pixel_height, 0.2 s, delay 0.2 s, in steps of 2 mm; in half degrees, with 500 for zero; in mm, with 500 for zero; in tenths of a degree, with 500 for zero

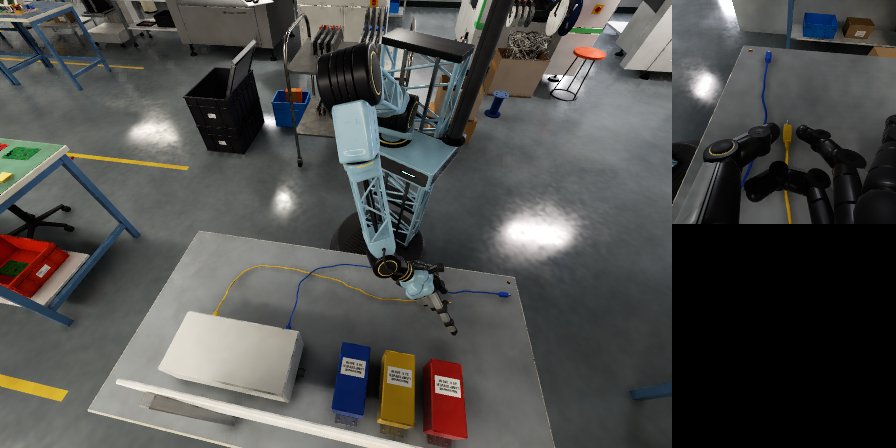R 332 860 394, 76 64 -9, -13 1 -99, 20, tips 0 -17 176, 30 126 156, 0 26 178, -30 -25 119. Base. Camera 1712, -1 78 63, 100 2 0

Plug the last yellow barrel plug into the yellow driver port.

R442294423500500500501t500500500i500500500m500500500r500500500 B500500500
